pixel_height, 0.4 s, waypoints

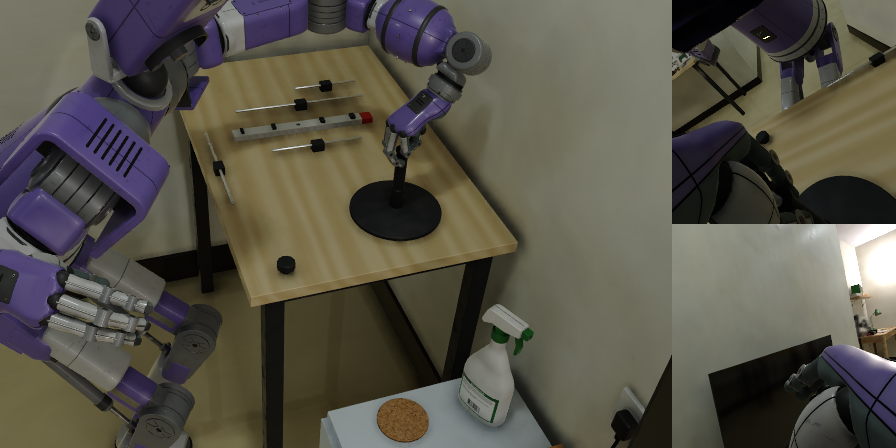R -202 631 611, 78 55 30, 56 -40 -73, 96, tips 15 -12 123, 21 106 124, 4 106 125, -13 107 122. L 167 864 1221, 1 100 -1, 87 0 49, 10, tips 26 -34 123, 23 -61 126, 6 -56 124, -11 -43 56. Base. Camera 997, 3 65 76, 100 -5 0

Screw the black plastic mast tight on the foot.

R117296366 L401155134501500500502t500501500i500499500m500498500r500500500 B500500500
